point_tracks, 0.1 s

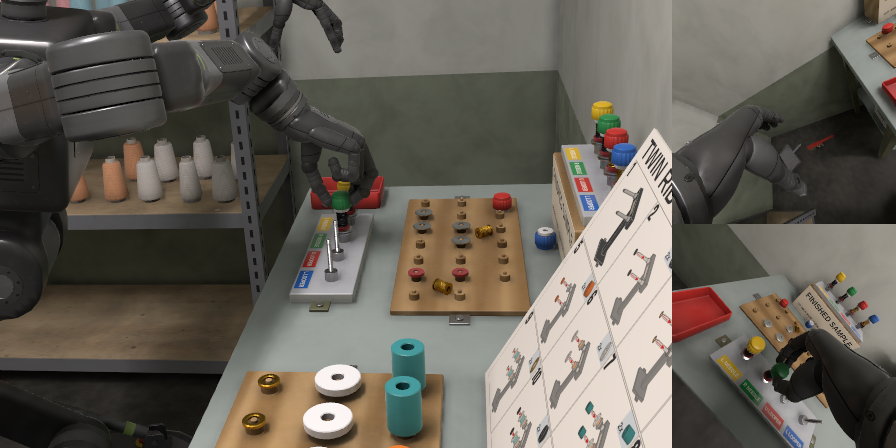R 5 -39 1192, 10 92 39, 98 -16 13, 20, tips 15 30 124, 24 65 125, 6 65 125, -10 40 63, -21 39 57. L -57 -314 1563, 7 92 39, -99 11 -8, 96, tips 15 12 123, 21 -106 124, 4 -106 125, -13 -107 122, -28 -104 102. Base. Camera 508, -7 -92 -39
0: (329.2, 109.8, 1.145)
1: (324.1, 196.9, 1.189)
2: (352.8, 192.2, 1.194)
3: (0.015, 0.030, 0.124)
4: (0.024, 0.065, 0.125)
5: (0.006, 0.065, 0.125)
6: (-0.010, 0.040, 0.063)
7: (-0.021, 0.039, 0.057)
10: (297.9, -20.8, 1.517)
11: (271.3, 50.9, 1.558)
12: (335.5, 44.9, 1.568)
13: (0.015, 0.012, 0.123)
14: (0.021, -0.106, 0.124)
15: (0.004, -0.106, 0.125)
16: (-0.013, -0.107, 0.122)
17: (-0.028, -0.104, 0.102)
base: (0.000, 0.000, 0.000)

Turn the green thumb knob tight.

0: (330.4, 109.3, 1.147)
1: (330.8, 194.0, 1.197)
2: (348.0, 194.5, 1.188)
3: (0.017, 0.045, 0.119)
4: (0.023, 0.056, 0.123)
5: (0.006, 0.057, 0.122)
6: (-0.010, 0.040, 0.061)
7: (-0.020, 0.039, 0.055)
10: (297.8, -21.1, 1.517)
11: (271.2, 50.7, 1.558)
12: (335.5, 44.7, 1.568)
